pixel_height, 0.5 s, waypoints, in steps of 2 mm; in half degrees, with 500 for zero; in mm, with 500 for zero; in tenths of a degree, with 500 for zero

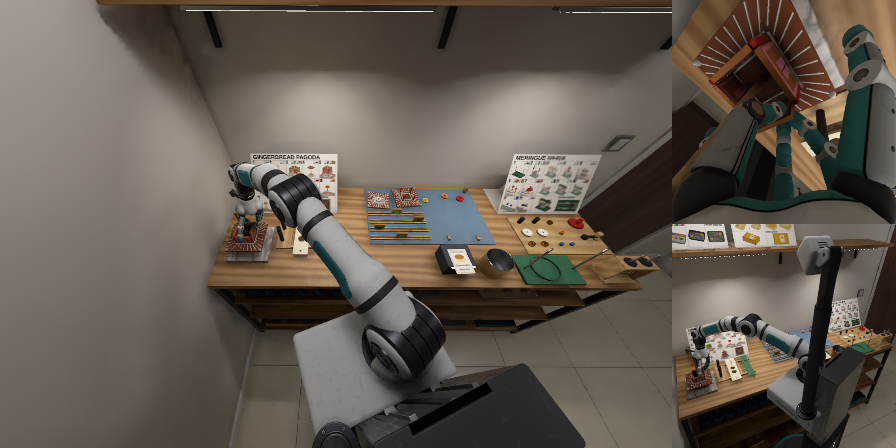R -357 766 601, -8 99 -15, 100 8 0, 4, tips 0 -9 146, 89 -29 145, 6 8 146, -6 8 146, -89 -29 145. Base. Camera 1761, 0 79 62, 100 0 0

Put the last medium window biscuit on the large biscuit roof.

R253225493500500500496t500518488i500499500m490487489r510486489l499500500 B500500500
